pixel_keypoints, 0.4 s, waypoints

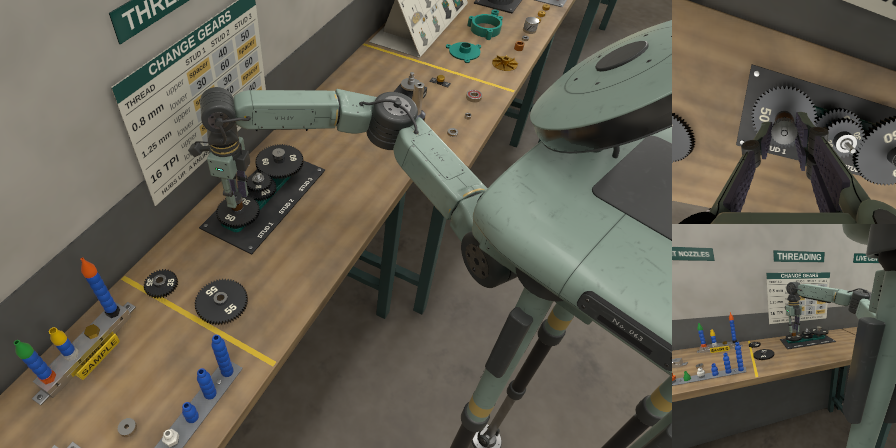R -238 -68 1286, 0 65 76, 25 -73 63, 29. Base. Camera 1015, 0 -65 -76

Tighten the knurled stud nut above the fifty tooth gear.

R391398500391459508406451492 B500500500
